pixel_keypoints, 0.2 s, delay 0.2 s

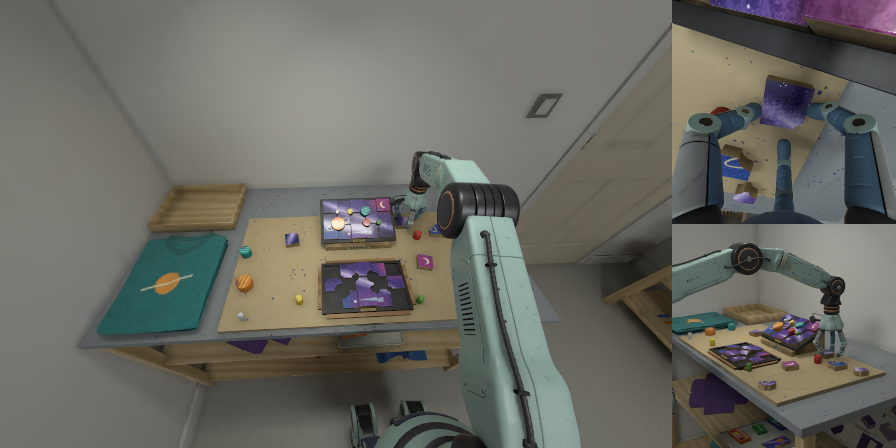R 283 -19 887, 0 68 74, 22 -72 66, 54, tips 0 -36 146, 31 19 146, -28 16 145. Base. Camera 678, 0 -68 -74

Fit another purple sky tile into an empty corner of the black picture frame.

R580452480572495487571480476t500503499i496497499m502499500 B500500500
